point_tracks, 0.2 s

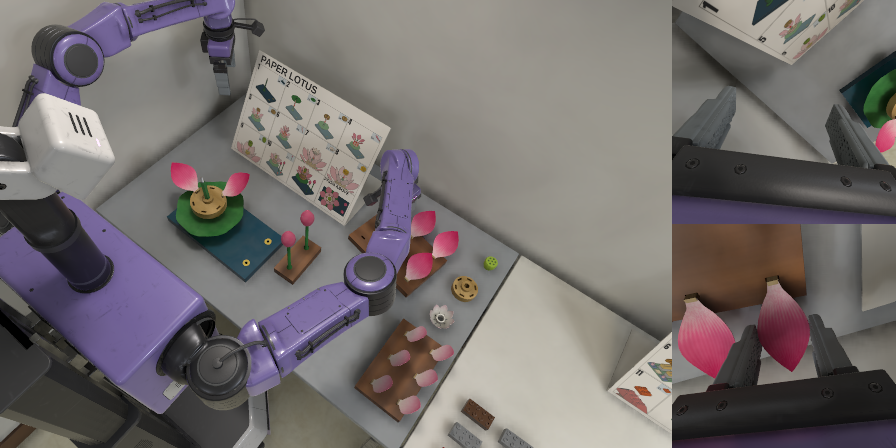R 178 -60 1257, 16 34 93, -65 -67 36, 51. L -276 -375 1181, -7 53 85, 0 85 -53, 94. Base. Camera 1085, 7 -52 -85
0: (399.7, 182.0, 1.145)
1: (410.5, 209.4, 1.244)
2: (392.2, 192.2, 1.269)
10: (219.5, 33.6, 1.080)
11: (223.1, 90.6, 1.151)
12: (228.7, 59.9, 1.211)
base: (0.000, 0.000, 0.000)

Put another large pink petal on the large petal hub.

0: (400.7, 178.9, 1.135)
1: (411.4, 206.6, 1.233)
2: (393.1, 189.5, 1.258)
10: (219.5, 33.6, 1.080)
11: (223.2, 90.6, 1.151)
12: (228.8, 59.8, 1.211)
